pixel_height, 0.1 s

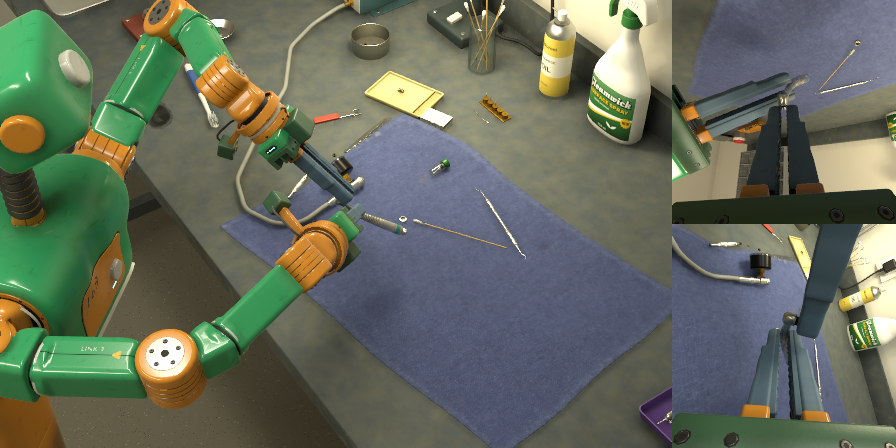R -18 1095 1121, 26 47 85, 72 -67 15, 8. L -29 1056 1128, 67 72 -18, 16 9 98, 5. Camera 1215, -3 70 71, 100 4 0

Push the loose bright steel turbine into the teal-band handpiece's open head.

R352214121500500500493 L342191159500500499510
